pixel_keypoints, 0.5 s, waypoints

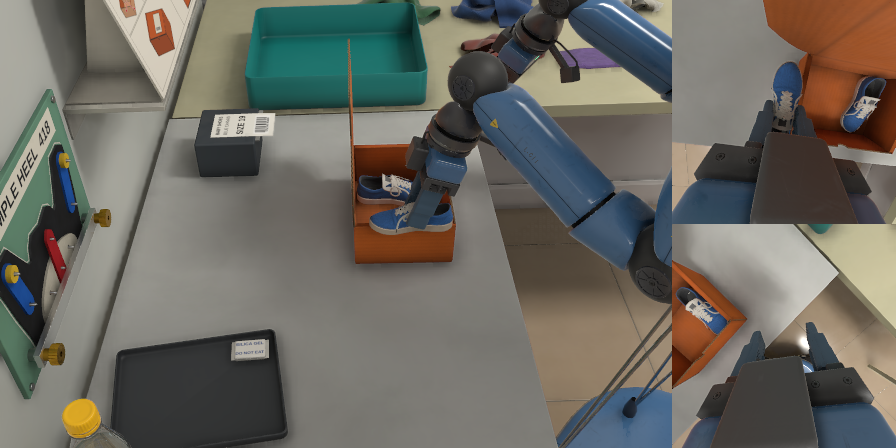R 276 -230 1295, -31 53 79, 58 -54 60, 60. L 119 -19 1082, -28 73 63, 1 -65 76, 31. Base. Camera 826, -3 -76 -65

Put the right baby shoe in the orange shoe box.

R690229500644318500665288500 L599376588570452579572480585 B500500500
